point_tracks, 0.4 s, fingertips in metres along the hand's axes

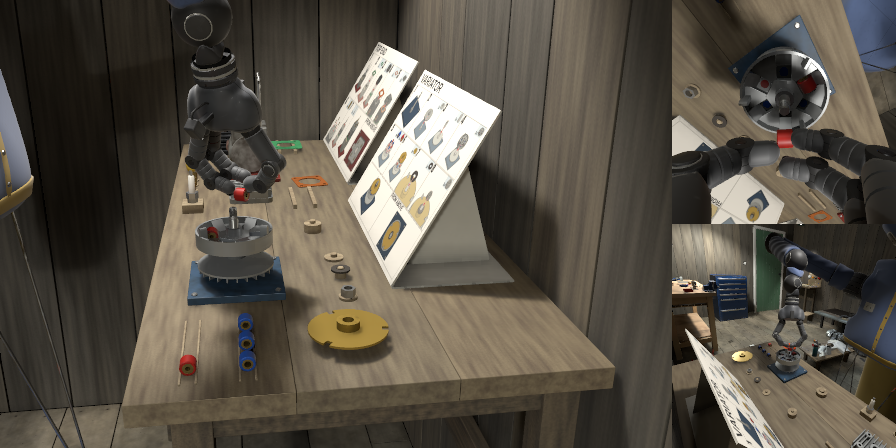R -138 -54 1077, 13 80 59, -89 -17 43, 4, tips 0 -16 158, 15 16 161, -15 6 159. Base. Camera 456, 0 -94 -34
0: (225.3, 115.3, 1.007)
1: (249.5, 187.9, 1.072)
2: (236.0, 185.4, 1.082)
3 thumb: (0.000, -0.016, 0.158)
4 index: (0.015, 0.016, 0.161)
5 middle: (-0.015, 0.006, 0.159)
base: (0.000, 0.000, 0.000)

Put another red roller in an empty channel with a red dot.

0: (228.1, 137.5, 1.021)
1: (250.8, 206.8, 1.089)
2: (240.3, 204.1, 1.098)
3 thumb: (0.000, -0.013, 0.157)
4 index: (0.015, 0.012, 0.159)
